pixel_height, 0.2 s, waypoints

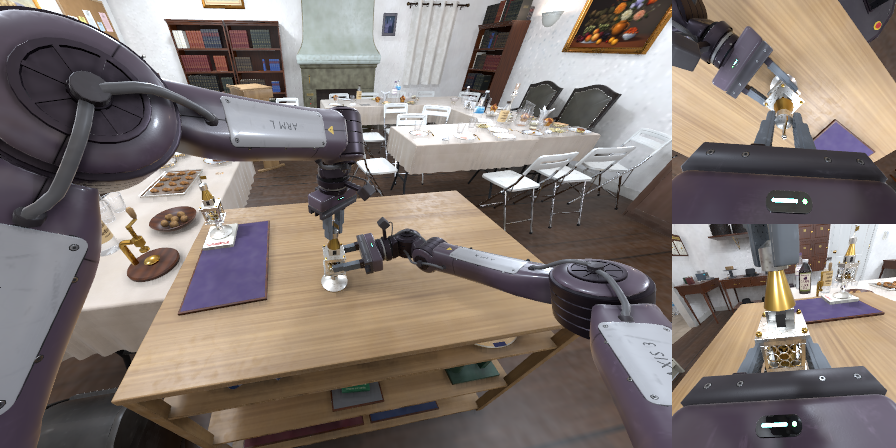R -2 462 440, -98 18 -13, -13 0 99, 52. L -7 358 439, 0 100 0, -71 0 -71, 24. Base. Camera 557, 0 61 80, 100 0 0

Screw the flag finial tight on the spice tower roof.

R335259094500500500492 L332230198500500500523 B500500500
